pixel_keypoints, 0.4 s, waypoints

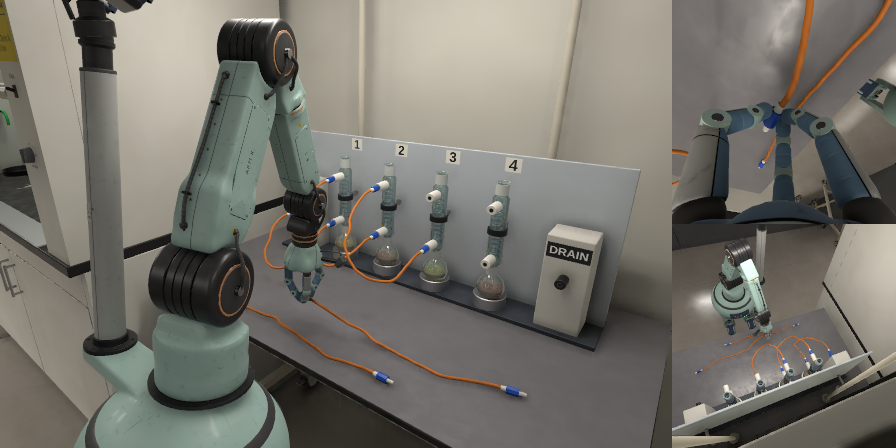R -81 177 1078, -5 91 42, -71 26 -65, 6, tips 0 -24 145, 4 2 147, -5 2 147. Base. Camera 629, -1 -94 -35

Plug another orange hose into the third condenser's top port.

R491496459504560465478568460t500533480i460477451m541477452 B500500500
